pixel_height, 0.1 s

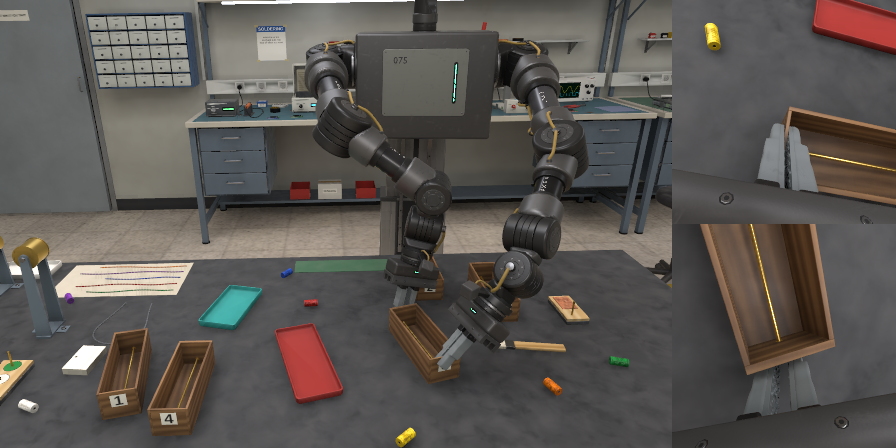R 135 611 974, -23 95 -21, -92 -29 -28, 10. L 190 588 778, -64 74 -20, -29 0 96, 3. Base. Camera 635, -1 37 93, 100 2 0

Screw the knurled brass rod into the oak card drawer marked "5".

R398314022517501447490 L442359046500501500498 B500500500
